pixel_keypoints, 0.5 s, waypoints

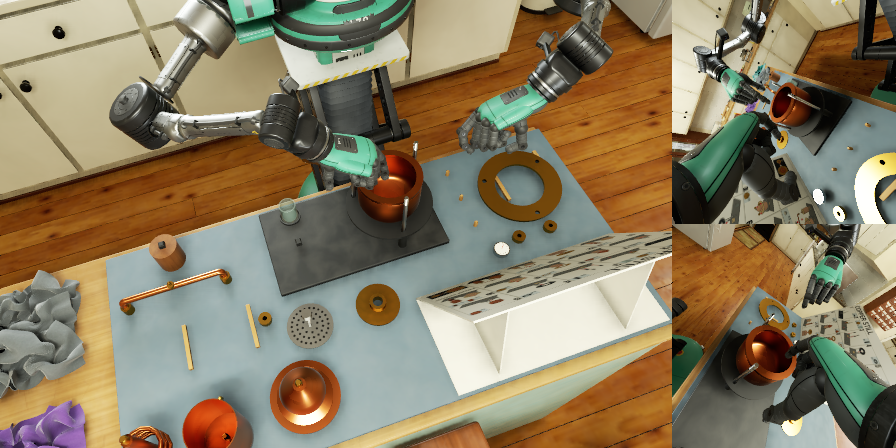R 39 -80 901, 11 52 85, 98 -18 -1, 60, tips 15 -5 124, 15 97 125, 6 44 74, -10 40 66, -22 39 60. L 276 -129 900, 0 76 65, 100 -2 2, 36, tips 15 -12 111, 15 -82 112, 6 -44 75, -10 -40 66, -22 -39 59. Base. Camera 929, -7 -51 -85

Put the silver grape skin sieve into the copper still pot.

R487441445483505451507499452t500526500i500475500m500500500r500500500l501500499 L665300500t500500500i500499500m500500500r500500500l500500500 B500500500
